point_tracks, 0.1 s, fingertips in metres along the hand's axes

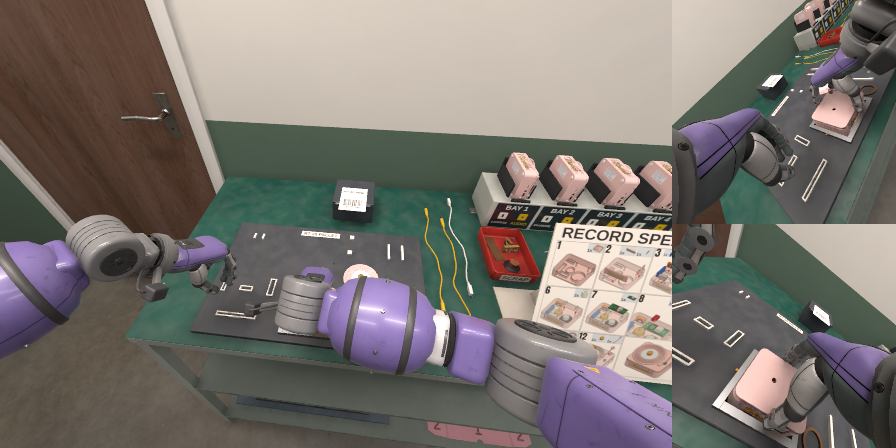R -50 172 626, 0 70 72, 12 -71 69, 83, tips 15 0 125, 23 99 126, 6 98 125, -10 42 56. L -228 117 575, 0 71 70, -58 57 -58, 12, tips 15 -33 124, 24 -61 125, 7 -60 126, -10 -40 66. Base. Head 5 45. Camera 622, 0 -71 -70
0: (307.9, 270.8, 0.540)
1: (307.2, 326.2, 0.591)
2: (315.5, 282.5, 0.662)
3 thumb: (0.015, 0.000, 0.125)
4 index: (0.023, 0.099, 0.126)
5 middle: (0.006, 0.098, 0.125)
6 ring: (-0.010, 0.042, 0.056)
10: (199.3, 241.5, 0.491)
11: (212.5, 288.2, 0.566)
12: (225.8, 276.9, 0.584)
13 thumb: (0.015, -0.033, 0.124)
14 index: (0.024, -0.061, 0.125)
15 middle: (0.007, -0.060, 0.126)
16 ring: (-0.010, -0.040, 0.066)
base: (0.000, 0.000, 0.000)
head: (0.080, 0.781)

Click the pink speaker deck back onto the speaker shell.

0: (308.0, 272.1, 0.543)
1: (308.0, 323.7, 0.599)
2: (315.0, 286.3, 0.660)
3 thumb: (0.016, 0.032, 0.123)
4 index: (0.023, 0.085, 0.129)
5 middle: (0.006, 0.079, 0.124)
10: (199.4, 241.5, 0.491)
11: (212.4, 288.2, 0.566)
12: (225.8, 276.8, 0.585)
16 ring: (-0.010, -0.040, 0.065)
